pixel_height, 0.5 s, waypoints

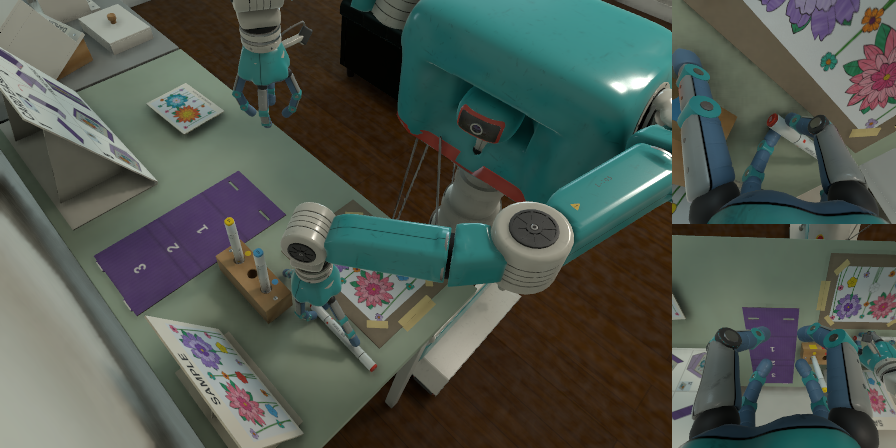R -103 502 617, -1 100 -1, -1 -1 -100, 44, tips 0 -29 123, 28 0 123, 0 28 123, -29 0 123. L -10 727 350, 7 100 -6, 75 -1 67, 12, tips 0 11 124, 95 0 110, 0 -15 124, -94 0 111. Base. Camera 740, 2 80 60, 100 -3 0

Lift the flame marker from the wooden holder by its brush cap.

R268109238500500500499t500500500i501500500m500501500r500500500 L319302033500500500488t500477482i492500506m500533474r507500505 B500500500
